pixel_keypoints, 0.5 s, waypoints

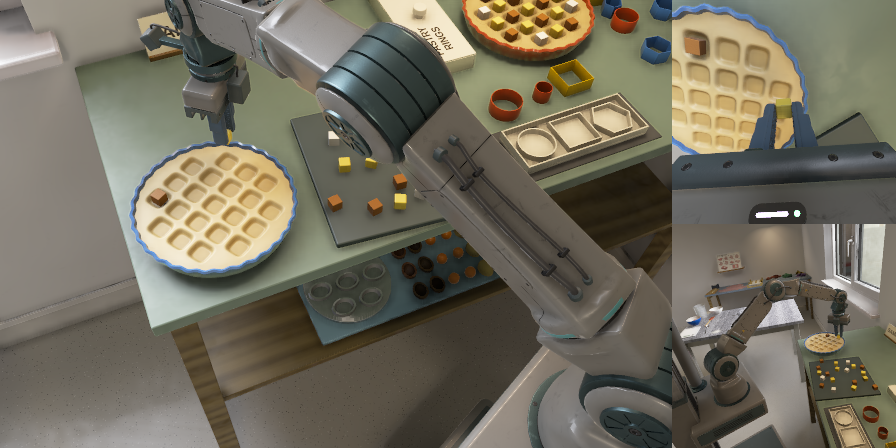R -166 -140 1005, -1 58 81, 28 -78 56, 17. Camera 829, 1 -58 -81

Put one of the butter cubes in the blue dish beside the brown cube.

R322313484331414488346392484
